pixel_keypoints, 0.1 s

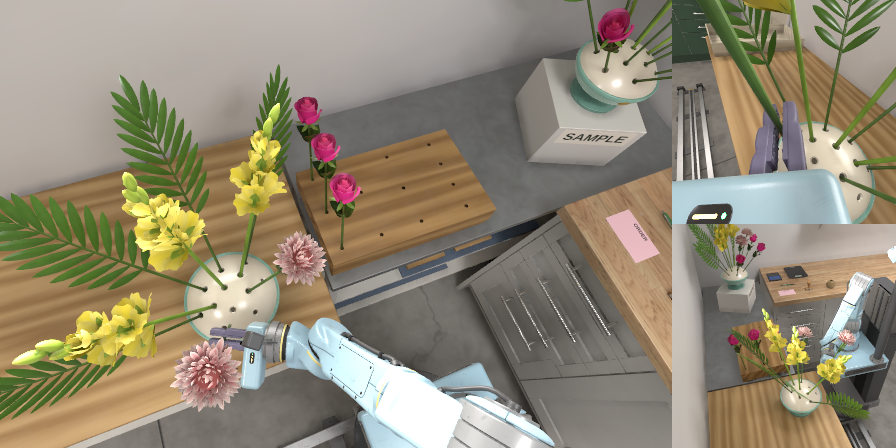R -206 194 700, -99 -9 7, 10 -99 6, 5. Base. Camera 1793, 7 -39 -92

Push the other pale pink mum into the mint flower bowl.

R450667508382668508384642508 B500500500
